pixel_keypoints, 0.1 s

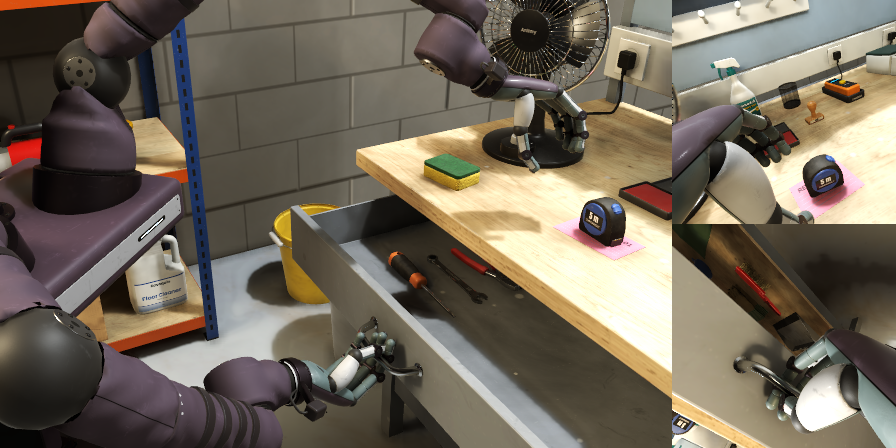R 76 181 1029, 75 -56 35, 26 74 62, 0, tips 13 55 133, 21 40 138, 3 36 137, -12 46 135, -26 39 117. L 350 -112 1093, 37 91 19, -89 41 -19, 66, tips 15 -1 140, 21 -82 140, 4 -82 141, -12 -83 136, -27 -85 121. Camera 722, 0 -88 -48

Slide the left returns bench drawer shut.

R529732527585651524588666527t506518490i497487492m502495497r501498499l499507504 L677273497677396497724364498t500500500i500499500m500500500r500500500l500500500
